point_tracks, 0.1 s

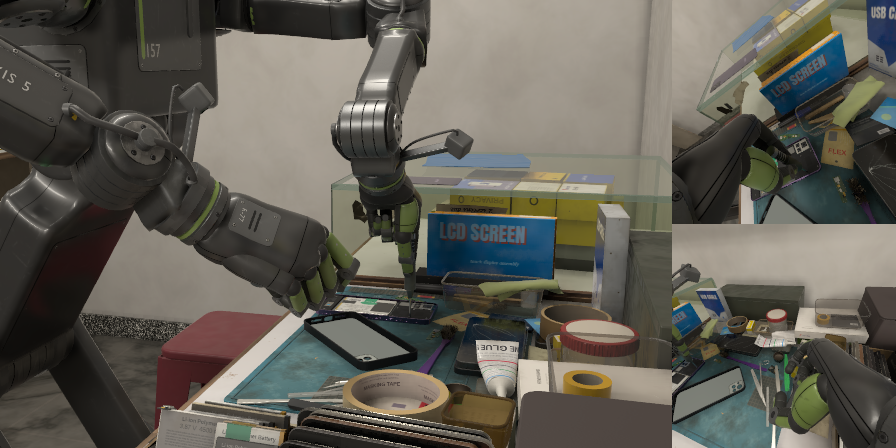R -29 63 729, 20 62 76, 95 5 -30, 16, tips 17 25 107, 17 69 108, 6 44 74, -10 40 66, -21 39 59. L 97 53 1010, 9 97 22, -25 24 -94, 2, tips 17 -34 124, 16 -56 126, 6 -45 62, -10 -44 55, -20 -38 54. Base. Camera 349, -1 -98 -21
0: (272.6, 210.1, 0.637)
1: (288.2, 286.5, 0.734)
2: (323.0, 289.4, 0.723)
3: (0.017, 0.025, 0.107)
4: (0.017, 0.069, 0.108)
5: (0.006, 0.044, 0.074)
6: (-0.010, 0.040, 0.066)
7: (-0.021, 0.039, 0.059)
10: (400.6, 174.9, 0.984)
11: (405.9, 265.0, 1.000)
12: (408.4, 260.5, 1.020)
13: (0.017, -0.034, 0.124)
14: (0.016, -0.056, 0.126)
15: (0.006, -0.045, 0.062)
16: (-0.010, -0.044, 0.055)
17: (-0.020, -0.038, 0.054)
base: (0.000, 0.000, 0.000)

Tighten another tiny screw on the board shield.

0: (272.6, 210.3, 0.637)
1: (288.1, 286.6, 0.734)
2: (323.3, 289.5, 0.723)
5: (0.006, 0.044, 0.073)
7: (-0.021, 0.040, 0.059)
10: (400.8, 175.5, 0.986)
11: (405.0, 265.4, 1.002)
12: (410.0, 261.4, 1.020)
13: (0.018, -0.052, 0.118)
14: (0.020, -0.036, 0.118)
17: (-0.020, -0.038, 0.055)
